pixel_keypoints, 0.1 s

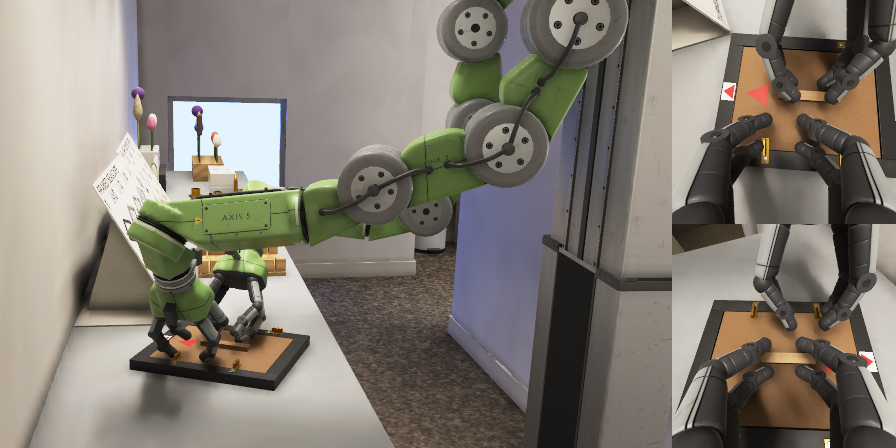R -187 182 1255, -17 86 -47, -98 -9 18, 26, tips 19 -21 146, 18 21 147, -18 21 147, -18 -20 146. L -229 194 1201, 5 74 67, 98 9 -18, 26, tips 18 21 146, 18 -21 146, -18 -32 148, -18 21 147. Base. Camera 510, 4 -97 -23

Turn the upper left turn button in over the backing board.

R408579503405676503382672502t500500500i500500500m500503502r500496503 L351606501378682502354677501i500500500m500517498r500500500 B500500500
